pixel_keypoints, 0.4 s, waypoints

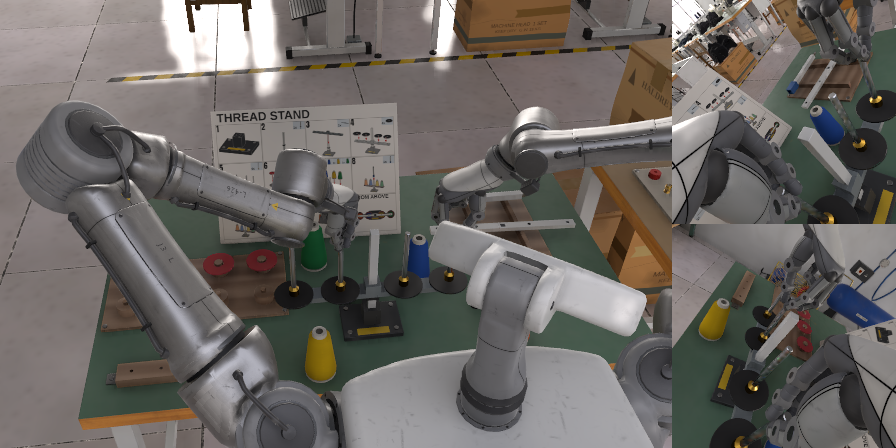R 221 14 1240, 3 77 64, -99 -8 14, 0, tips 17 43 133, 25 57 135, 7 60 135, -11 45 62. L 7 33 1218, -1 78 63, -46 56 -69, 0, tips 18 -44 133, 26 -58 135, 6 -59 135, -11 -44 62. Base. Camera 1028, -1 -77 -64

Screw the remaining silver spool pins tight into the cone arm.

R626432498623514496613508500t500508497i499497499m500494497r499502498 L503443501498526504507520500t501491497i499504499m500505498r500497498 B500500500
